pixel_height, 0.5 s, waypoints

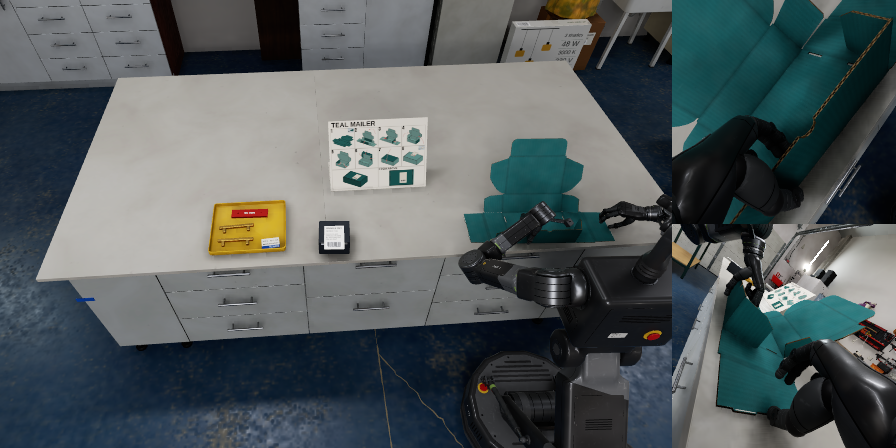R 1103 1438 1232, -48 86 17, -81 -51 29, 35, tips 14 21 125, 24 71 126, 6 71 125, -10 41 66, -22 39 60. L 773 1444 1168, -4 99 -14, -31 -14 -94, 48, tips 15 -15 125, 23 -78 125, 6 -77 125, -10 -41 64, -22 -39 59. Base. Camera 1466, 0 76 65, 100 0 0

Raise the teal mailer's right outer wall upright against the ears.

R608222030514500539498t502501500i500500500m500501500r500500500l500501500 L527238008495501502497t500500500i500505500m500501500l500500499 B500500500
